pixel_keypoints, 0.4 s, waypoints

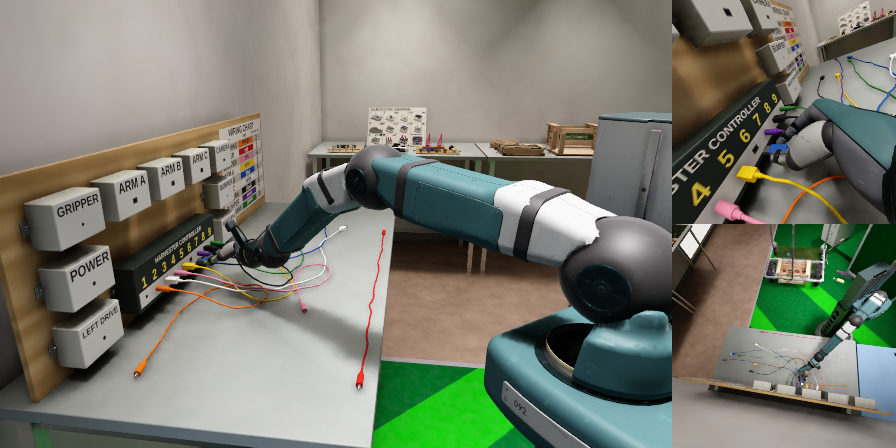R -307 86 1117, -89 37 25, 14 -30 94, 3, tips 13 34 125, 16 59 126, 7 45 63. Base. Camera 491, -1 -95 -31

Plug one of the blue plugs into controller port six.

R410528505366552506368548500t503517494i503482493m500500500 B500500500
